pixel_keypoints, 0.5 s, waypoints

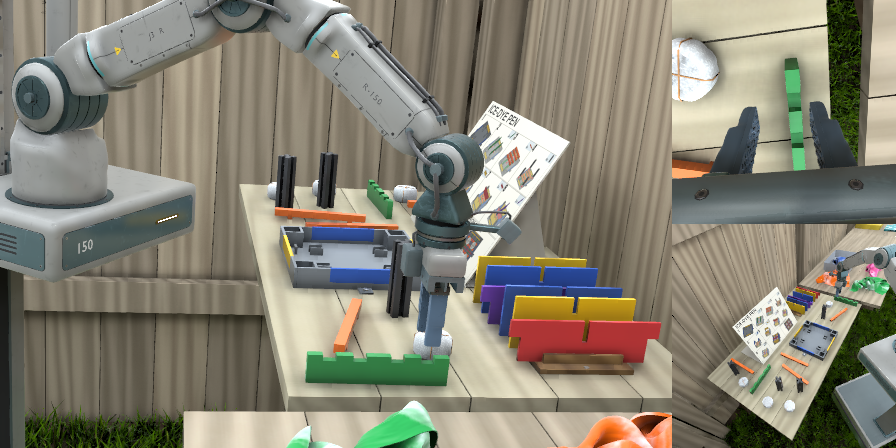R 122 139 1251, -9 96 28, 11 29 -95, 38. Base. Camera 544, 8 -96 -28

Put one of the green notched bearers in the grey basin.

R553552492540669493547696492 B500500500
